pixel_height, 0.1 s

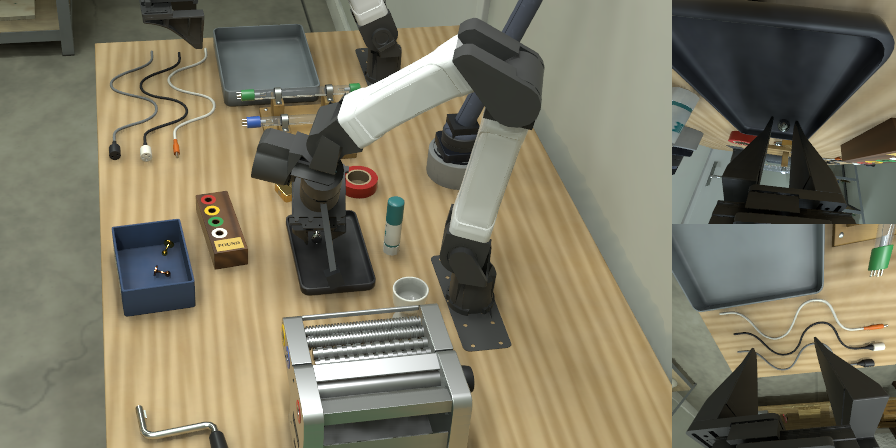R -195 992 1694, -3 100 2, 22 2 -97, 75. L 24 1093 1273, -2 82 57, -100 1 -5, 27. Camera 1110, 3 64 77, 100 -5 0

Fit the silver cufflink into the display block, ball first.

R195030118 L316238018500500500496
